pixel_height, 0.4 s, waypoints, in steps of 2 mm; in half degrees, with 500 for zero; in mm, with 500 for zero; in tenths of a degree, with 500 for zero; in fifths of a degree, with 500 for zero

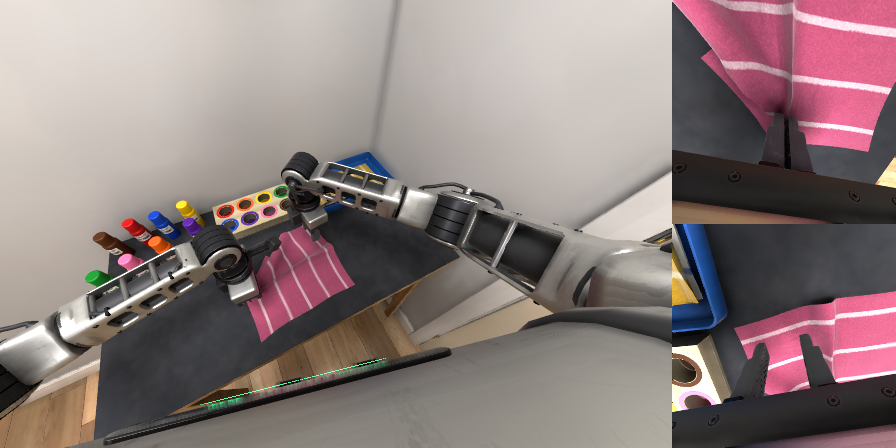R -68 507 332, 0 100 1, 55 1 -83, 36. L -195 534 180, 0 100 0, 44 0 -90, 2. Base. Head -12 55. Camera 1313, 0 82 57, 100 0 0

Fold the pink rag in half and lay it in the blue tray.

R320240402499496500500 L254289389500500500502 B500500500 E500500
